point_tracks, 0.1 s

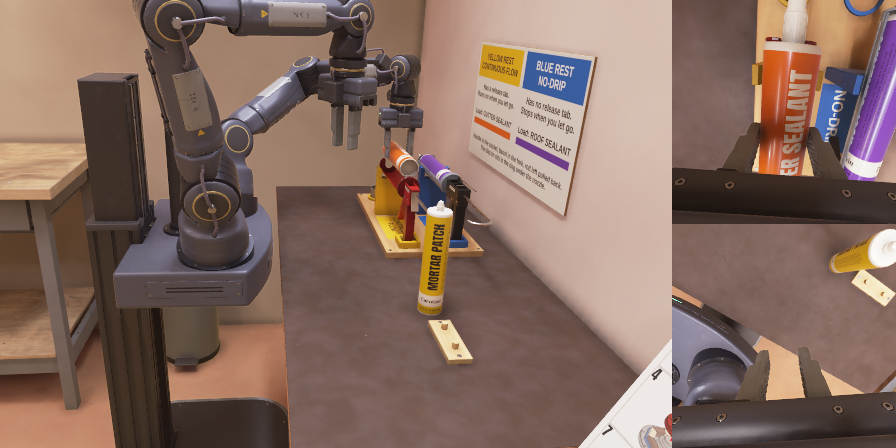R 17 -157 1039, -3 93 36, 69 28 -67, 30. L 168 -193 1487, -4 94 35, 99 -1 13, 48. Base. Camera 559, 4 -93 -36
0: (346.5, 75.5, 0.996)
1: (335.0, 138.1, 1.056)
2: (353.2, 142.9, 1.023)
10: (400.3, 107.6, 1.445)
11: (409.0, 152.2, 1.491)
12: (384.7, 152.0, 1.482)
base: (0.000, 0.000, 0.000)

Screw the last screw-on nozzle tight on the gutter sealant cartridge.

10: (400.1, 109.2, 1.446)
11: (407.7, 153.7, 1.493)
12: (385.6, 153.6, 1.484)
